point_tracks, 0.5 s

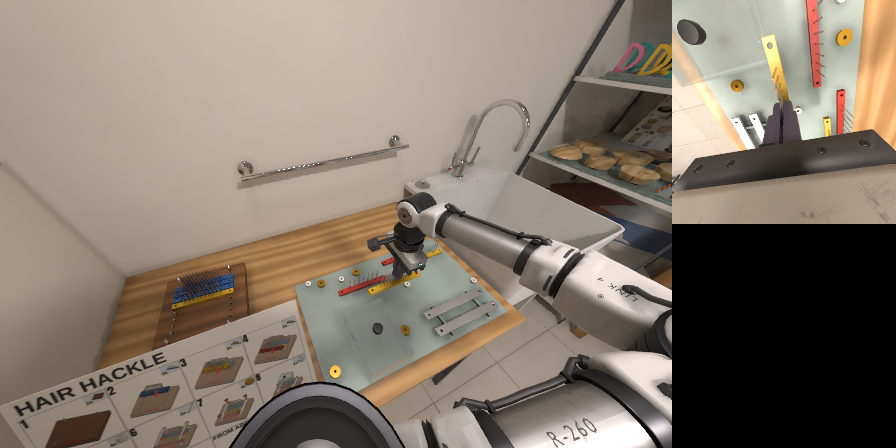R 171 138 623, 0 75 67, -38 -62 69, 2. Base. Camera 1419, 0 -75 -66
0: (405.4, 242.9, 0.543)
1: (398.8, 275.5, 0.616)
2: (394.3, 269.5, 0.631)
base: (0.000, 0.000, 0.000)

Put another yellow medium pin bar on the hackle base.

0: (344.3, 245.7, 0.536)
1: (344.7, 278.1, 0.610)
2: (341.8, 272.4, 0.623)
